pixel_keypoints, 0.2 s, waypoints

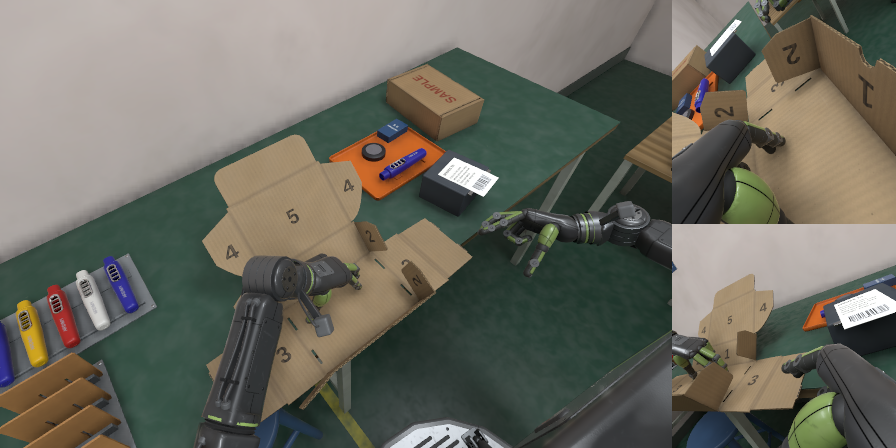R 342 51 774, -76 65 3, -58 -70 42, 96, tips 15 -12 123, 23 102 126, 6 106 125, -10 40 66, -21 39 59. L -5 150 760, 2 59 80, -76 53 -38, 96, tips 15 11 123, 24 -106 124, 7 -106 125, -10 -40 66, -22 -39 59. Base. Camera 1445, -3 -64 -77

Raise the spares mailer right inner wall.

R708495535685579516643521539t500500500i500504498m500501500r500500500l500500500 L496571507474643503518592505t500502499i500499500m502502501r500500500l500500500 B500500500
